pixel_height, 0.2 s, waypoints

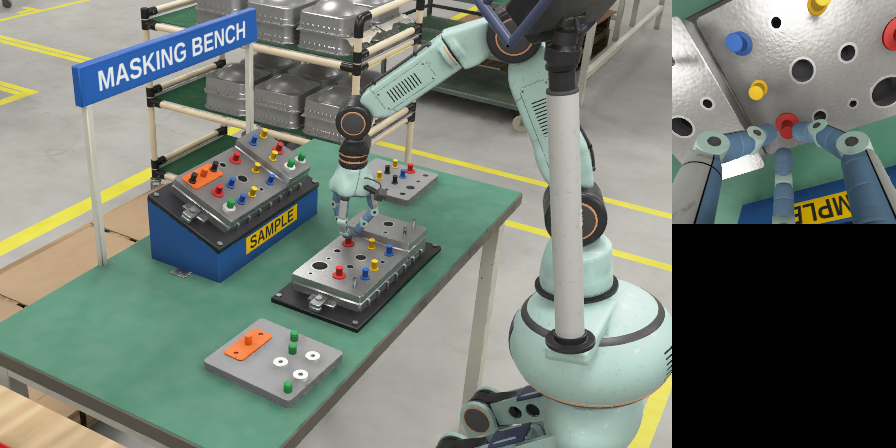R 61 861 1621, 0 100 0, -99 0 -15, 19, tips 0 -17 146, 16 8 146, -16 8 146. Base. Camera 949, 2 46 89, 100 -4 0

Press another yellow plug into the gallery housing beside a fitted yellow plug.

R351215105500500500506t500497501i501502501m498502501 B500500500
